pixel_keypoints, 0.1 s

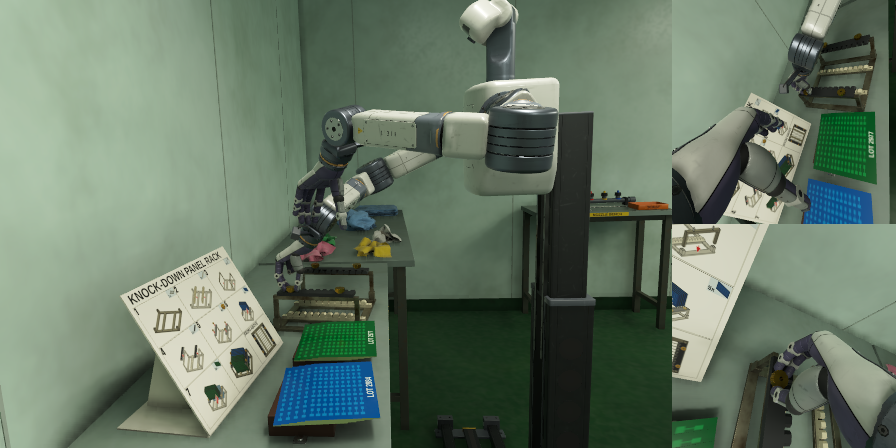R -126 174 1358, 5 99 15, -87 -3 48, 18, tips 14 30 124, 24 63 125, 5 62 124, -10 42 56, -22 42 51. L -19 -6 1037, 4 99 17, 57 11 -82, 96, tips 15 12 123, 21 -106 124, 4 -106 125, -13 -107 122, -28 -104 102. Base. Camera 1336, -5 -99 -16

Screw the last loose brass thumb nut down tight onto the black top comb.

R451528500456592501452589501t504524492i498489496m500492497r500501499l501499500 L486411500506499500476490500 B500500500
